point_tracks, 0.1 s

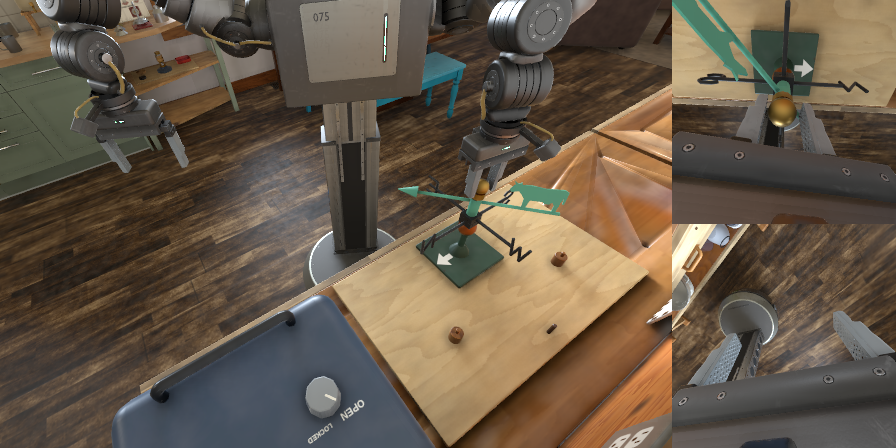R -372 -125 660, 7 67 74, -100 9 2, 110. L 288 -74 642, 8 67 74, -93 32 -20, 39. Camera 679, -7 -67 -74
0: (119.7, 106.8, 0.572)
1: (184.3, 158.9, 0.659)
2: (121.6, 164.6, 0.662)
10: (497.7, 133.1, 0.554)
11: (467.4, 190.4, 0.637)
12: (492.2, 181.6, 0.648)

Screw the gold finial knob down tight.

0: (119.9, 106.8, 0.572)
1: (184.5, 159.0, 0.659)
2: (121.8, 164.7, 0.661)
10: (498.9, 133.1, 0.554)
11: (474.3, 194.0, 0.629)
12: (487.3, 178.1, 0.656)
